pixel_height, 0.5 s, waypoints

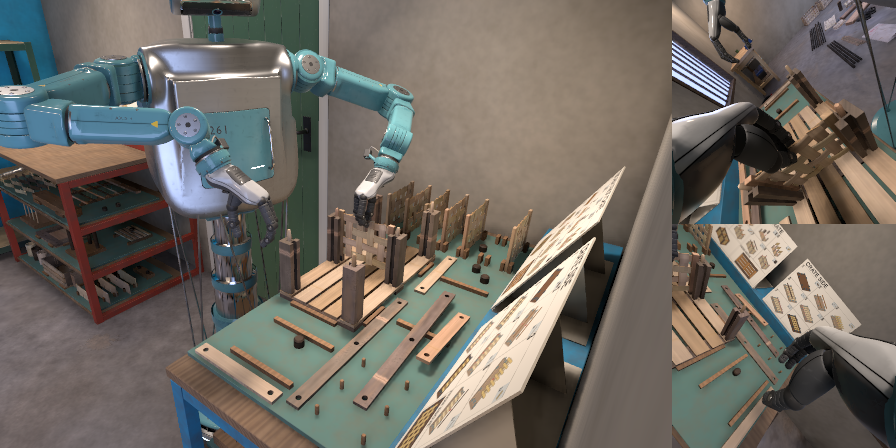R -154 376 748, 0 100 1, 92 0 -40, 50, tips 15 14 125, 21 79 126, 4 79 126. L 85 472 1027, -1 100 -2, 59 2 81, 1, tips 15 -38 124, 24 -54 125, 6 -54 125. Base. Camera 655, 1 43 91, 100 -2 0

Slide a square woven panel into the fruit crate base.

R251233279500500500499t500500500i500500500m500500500 L364228161500500500499t501494498i499503499m500503498 B500500500
